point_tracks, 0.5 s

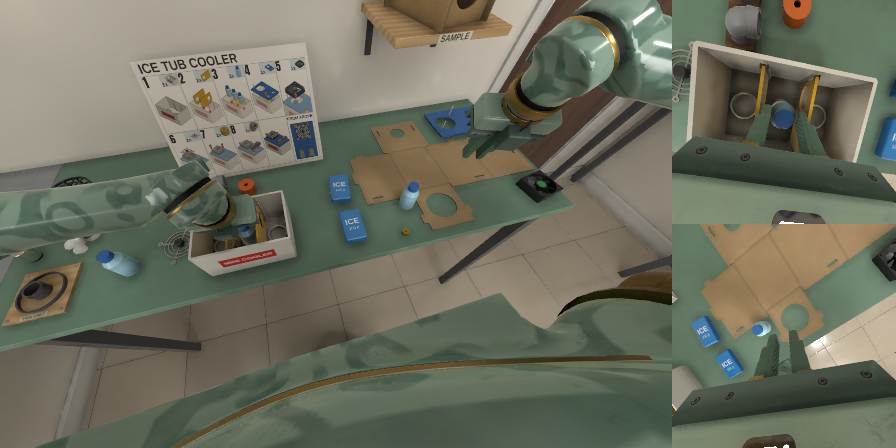R 274 -144 442, 3 21 98, 99 11 -5, 15. L -211 1 503, -7 19 98, 98 -18 10, 35. Base. Camera 517, 0 -52 -85
0: (521.8, 106.3, 0.324)
1: (464.7, 149.3, 0.443)
2: (483.1, 150.9, 0.441)
10: (217.2, 210.3, 0.386)
11: (253.5, 221.5, 0.506)
12: (228.8, 225.8, 0.501)
base: (0.000, 0.000, 0.000)

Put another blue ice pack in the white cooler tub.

0: (521.7, 106.3, 0.324)
1: (464.6, 149.3, 0.443)
2: (483.0, 150.9, 0.441)
10: (193.6, 196.4, 0.345)
11: (239.2, 212.1, 0.465)
12: (212.3, 216.7, 0.460)
